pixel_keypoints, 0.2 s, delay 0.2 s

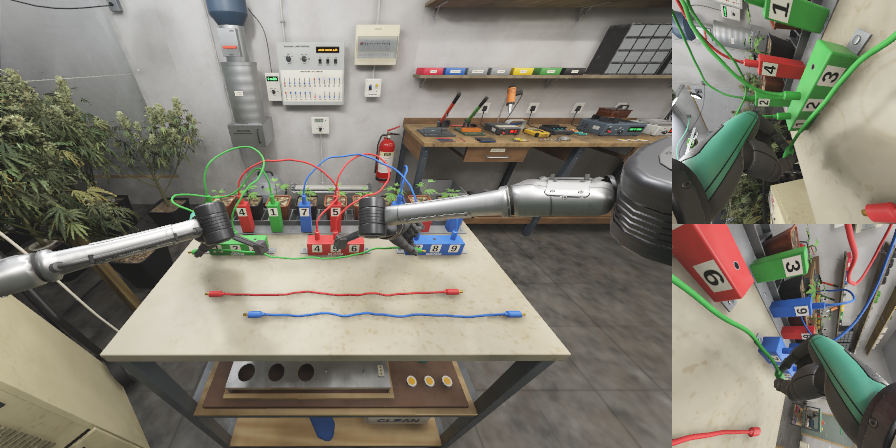R 196 62 569, 64 67 38, 17 -61 78, 1, tips 15 37 125, 17 60 126, 7 45 63, -10 42 56, -22 41 51. L -343 64 566, -65 64 41, 12 63 -77, 2, tips 15 -35 124, 16 -58 126, 7 -45 63, -10 -41 57, -22 -41 51. Base. Head 0 28. Camera 449, 0 -81 -58

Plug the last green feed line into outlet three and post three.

R564443416576507461577502449t501515495i502485495m500499500r500500500l500500500 L368455406362515453362509440t501487496i502513495m500500500r500499499l500500500 B500500500
